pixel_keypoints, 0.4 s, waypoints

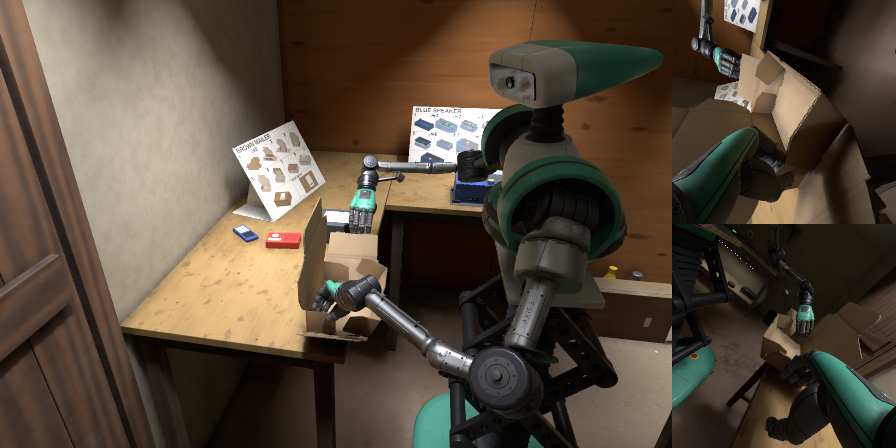R 97 29 1413, -3 97 24, -18 23 -95, 57, tips 15 11 124, 21 83 125, 4 83 125, -12 84 122, -27 85 109. L -24 234 1120, -56 69 47, -17 46 -87, 0, tips 15 -39 124, 20 -52 125, 3 -51 124, -13 -50 121, -27 -49 109. Base. Camera 1572, -1 -89 -46

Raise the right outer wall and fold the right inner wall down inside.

R529456446527514436524519439i500500500m500500500r500500500l500500500 L516598502488647502489639502t502482492i500511496m501503498r501502499l499499500 B500500500
